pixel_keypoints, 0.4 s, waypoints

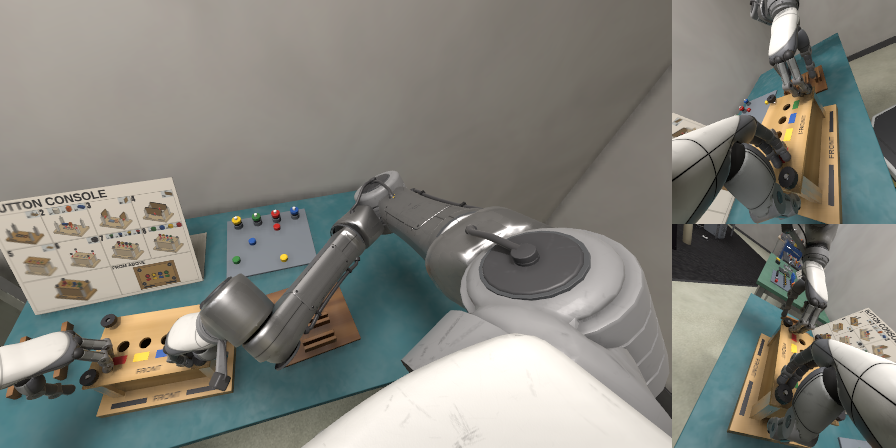R -252 261 546, -1 68 73, -100 -7 6, 45, tips 14 22 134, 26 81 135, 8 85 136, -11 43 71. L -464 284 525, 0 68 73, -69 53 -49, 43, tips 14 -21 134, 25 -81 135, 7 -80 135, -11 -43 71. Base. Head -38 47. Camera 1516, 0 -68 -73

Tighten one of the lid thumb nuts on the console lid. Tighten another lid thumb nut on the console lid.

R340655515380695513350690512t500500500i500498500m499494499r500500499 L202692502234745503267708499t500501500i501501501m500499500r500499499 B500500500 E501500
